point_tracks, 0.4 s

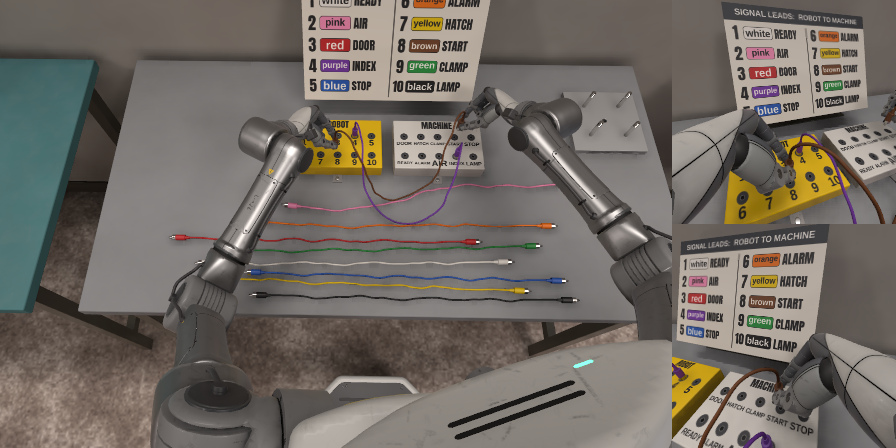R 304 -244 1121, -59 31 75, 1 -92 39, 1, tips 16 38 134, 17 61 137, 7 49 68, -11 47 60. L -8 -197 1102, 58 34 74, -2 92 -40, 1, tips 16 -38 134, 18 -61 136, 7 -49 68, -11 -46 60. Base. Camera 1040, 0 -40 -92
0: (505.9, 94.3, 1.031)
1: (463.1, 124.0, 1.117)
2: (462.3, 116.7, 1.125)
3: (0.016, 0.038, 0.134)
4: (0.017, 0.061, 0.137)
5: (0.007, 0.049, 0.068)
6: (-0.011, 0.047, 0.060)
10: (298.9, 112.7, 1.013)
11: (331.5, 142.6, 1.098)
12: (331.7, 135.1, 1.106)
13: (0.016, -0.038, 0.134)
14: (0.018, -0.061, 0.136)
15: (0.007, -0.049, 0.068)
16: (-0.011, -0.046, 0.060)
base: (0.000, 0.000, 0.000)

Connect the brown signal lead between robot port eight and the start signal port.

0: (502.8, 100.2, 1.050)
1: (461.0, 128.7, 1.136)
2: (460.3, 121.7, 1.144)
3: (0.020, 0.058, 0.127)
4: (0.021, 0.040, 0.128)
5: (0.007, 0.048, 0.068)
6: (-0.011, 0.047, 0.059)
10: (302.6, 118.6, 1.033)
11: (334.3, 147.2, 1.118)
12: (334.4, 140.0, 1.126)
13: (0.019, -0.052, 0.130)
14: (0.020, -0.047, 0.131)
15: (0.007, -0.049, 0.067)
